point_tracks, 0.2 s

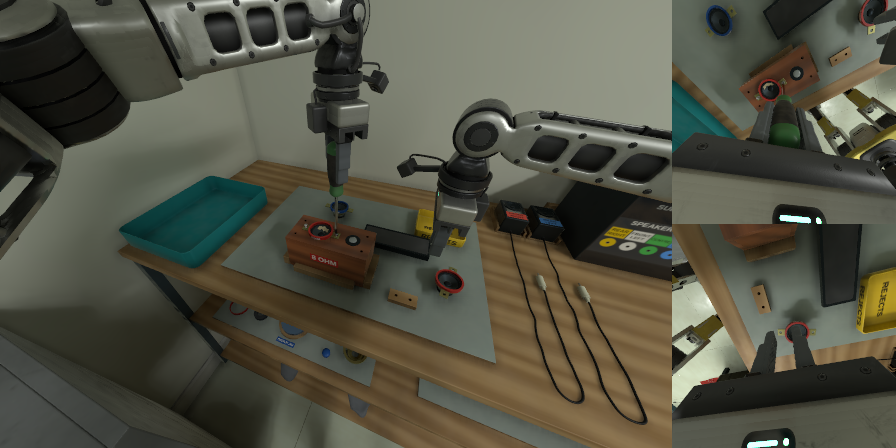R 189 37 422, 1 76 65, 36 -61 71, 22. L 2 -94 406, 0 77 64, 41 58 -70, 29. Base. Head 0 40. Camera 1295, 0 -77 -64
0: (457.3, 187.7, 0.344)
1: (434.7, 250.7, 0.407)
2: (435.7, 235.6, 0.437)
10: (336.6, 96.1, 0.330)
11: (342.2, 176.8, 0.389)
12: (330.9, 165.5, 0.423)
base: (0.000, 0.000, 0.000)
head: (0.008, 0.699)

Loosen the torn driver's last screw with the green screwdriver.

0: (457.4, 188.0, 0.344)
1: (434.8, 250.9, 0.407)
2: (435.8, 235.8, 0.437)
10: (336.4, 96.3, 0.329)
11: (335.4, 173.8, 0.398)
12: (336.4, 168.7, 0.413)
